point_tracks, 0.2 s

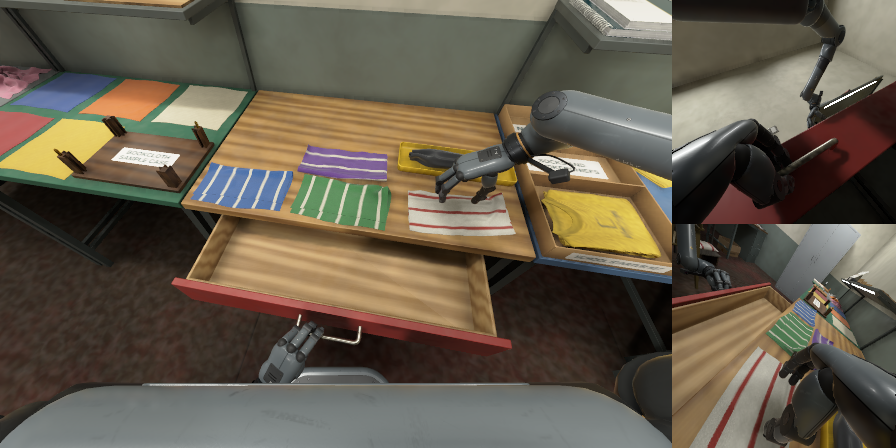R 295 -65 610, -1 57 82, -99 -14 9, 60, tips 17 9 123, 27 85 125, 6 85 125, -13 40 67. L -45 243 571, 53 -42 74, -21 78 59, 3, tips 16 -34 122, 24 -56 123, 6 -52 119, -14 -43 56. Base. Head 0 55. Camera 1305, 0 -57 -82
0: (482.4, 156.3, 0.512)
1: (475.5, 198.0, 0.607)
2: (441.3, 193.7, 0.614)
3: (0.017, 0.009, 0.123)
4: (0.027, 0.085, 0.125)
5: (0.006, 0.085, 0.125)
6: (-0.013, 0.040, 0.067)
10: (277.7, 377.9, 0.482)
11: (314.2, 334.2, 0.578)
12: (315.9, 328.8, 0.564)
13: (0.016, -0.034, 0.122)
14: (0.024, -0.056, 0.123)
15: (0.006, -0.052, 0.119)
16: (-0.014, -0.043, 0.056)
base: (0.000, 0.000, 0.000)
head: (-0.001, 0.959)

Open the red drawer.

0: (482.5, 156.2, 0.512)
1: (475.7, 197.9, 0.606)
2: (441.3, 193.6, 0.613)
10: (277.5, 378.6, 0.482)
11: (314.0, 335.2, 0.578)
12: (315.8, 329.3, 0.564)
13: (0.017, -0.034, 0.122)
14: (0.024, -0.059, 0.123)
15: (0.006, -0.055, 0.120)
16: (-0.014, -0.042, 0.058)
